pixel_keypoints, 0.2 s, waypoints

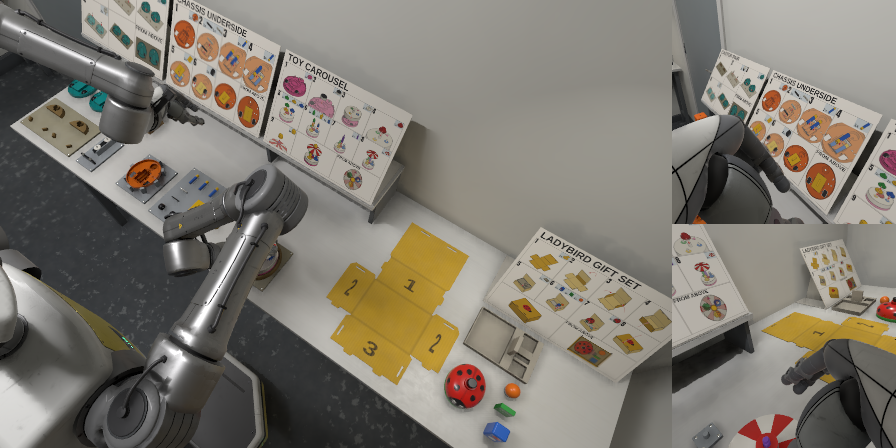R -233 48 1135, 5 -17 98, 98 17 -2, 104, tips 9 -10 133, 26 111 135, 7 111 136, -11 44 71. L -337 -265 983, 50 12 86, 49 78 -40, 15, tips 15 -29 134, 16 -73 135, 7 -47 80, -11 -43 71. Base. Camera 2015, 4 -48 -88

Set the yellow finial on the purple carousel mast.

R403536503392518503437527503t501503500i500500500m500499500r500500500 L316305500362341501357329498t500500500i500500500m500500500r500500500 B500500500
